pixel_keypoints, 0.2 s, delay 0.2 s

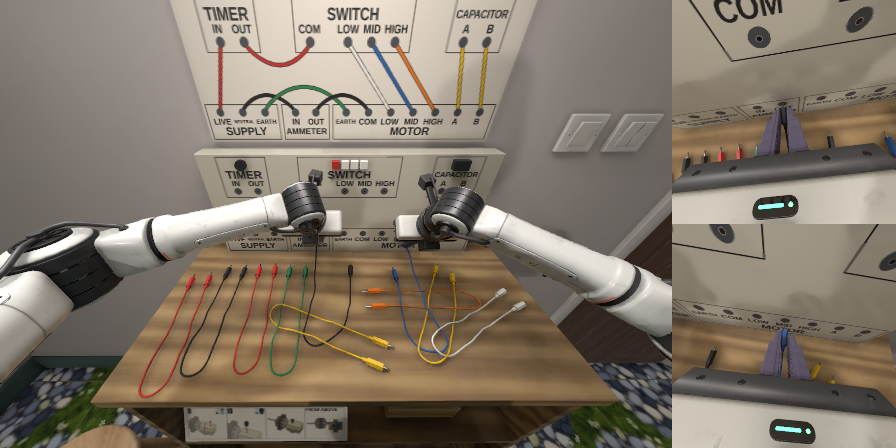R 190 47 604, 0 26 97, 100 0 0, 12. L -52 37 614, 0 26 97, 100 0 0, 12. Base. Head 1 35. Camera 1322, 0 -82 -57

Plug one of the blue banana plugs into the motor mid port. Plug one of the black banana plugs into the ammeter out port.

R585509501565525501573525501 L477497527484513522477513522 B500500500
